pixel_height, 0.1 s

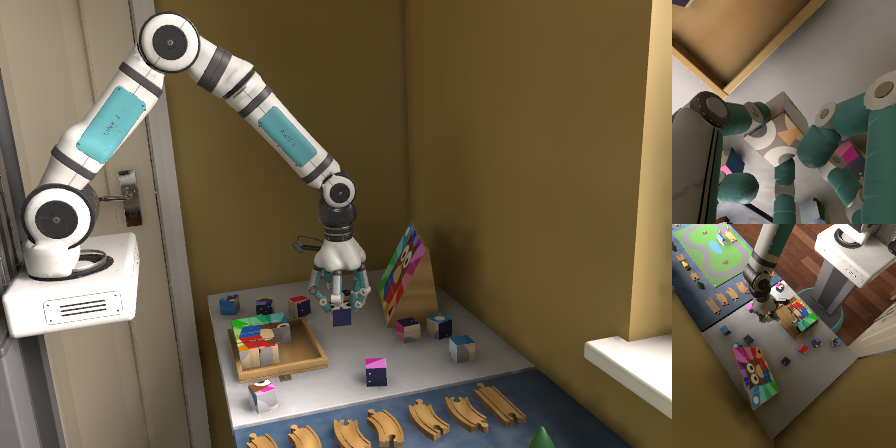R -17 518 1233, -1 100 5, 99 0 16, 36, tips 0 -31 147, 26 -8 108, 13 20 147, -13 20 147, -25 -8 108. Base. Camera 631, -2 27 96, 100 6 0

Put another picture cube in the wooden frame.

R332301117507465499485t500513495i500500500m498492497r503491496l500500500 B500500500
